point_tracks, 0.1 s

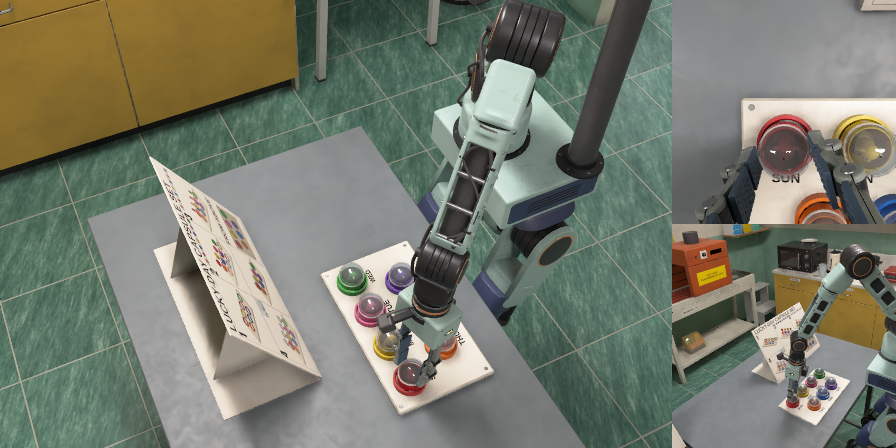R 137 250 1448, -9 68 73, -65 -59 47, 46. Base. Camera 2160, 0 -62 -78
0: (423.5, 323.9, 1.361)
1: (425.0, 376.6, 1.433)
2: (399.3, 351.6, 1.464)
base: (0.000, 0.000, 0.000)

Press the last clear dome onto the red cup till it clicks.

0: (423.5, 326.8, 1.370)
1: (422.9, 377.0, 1.445)
2: (401.5, 356.2, 1.471)
